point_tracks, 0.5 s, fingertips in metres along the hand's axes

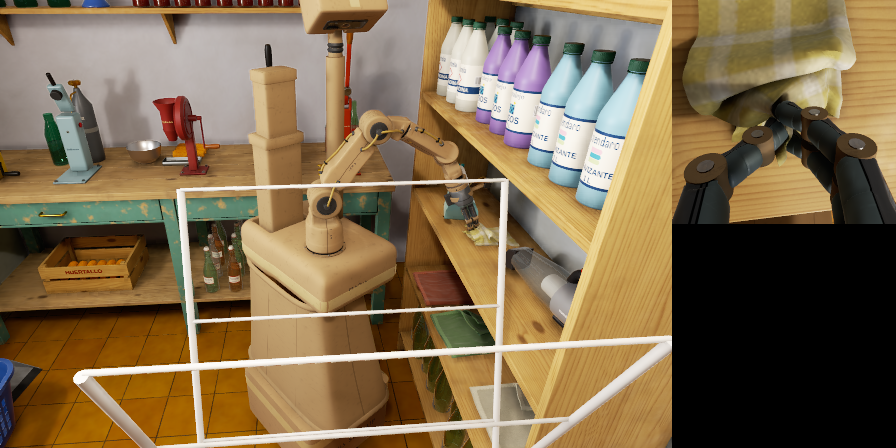R 388 2 1282, 42 83 37, 6 38 -92, 0, tips 0 -4 122, 10 2 123, -10 2 124. Camera 1453, 0 -88 -48
0: (457.6, 187.5, 1.238)
1: (469.7, 222.4, 1.291)
2: (472.1, 225.1, 1.273)
3 thumb: (0.000, -0.004, 0.122)
4 index: (0.010, 0.002, 0.123)
5 middle: (-0.010, 0.002, 0.124)

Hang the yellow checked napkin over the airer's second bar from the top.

0: (447.2, 183.4, 1.232)
1: (464.3, 216.9, 1.281)
2: (466.7, 219.3, 1.263)
3 thumb: (0.000, 0.013, 0.112)
4 index: (0.010, -0.013, 0.116)
5 middle: (-0.010, -0.013, 0.116)
